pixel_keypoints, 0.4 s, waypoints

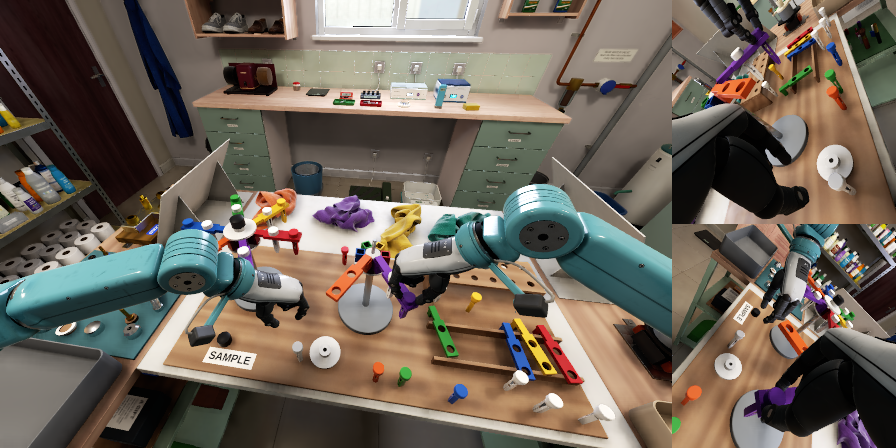R 130 126 432, -1 74 67, -94 -23 25, 9, tips 15 30 125, 15 65 126, 7 43 74. L -96 185 483, 0 76 65, -93 23 -27, 18, tips 14 -24 124, 15 -70 125, 7 -44 74. Base. Head 8 41. Camera 631, 0 -76 -65

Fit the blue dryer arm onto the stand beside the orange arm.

R590536498579608501567603495t502521493i503480493m500500497 L453627580450680564470665572t500500500i500500500m500500500 B500500500
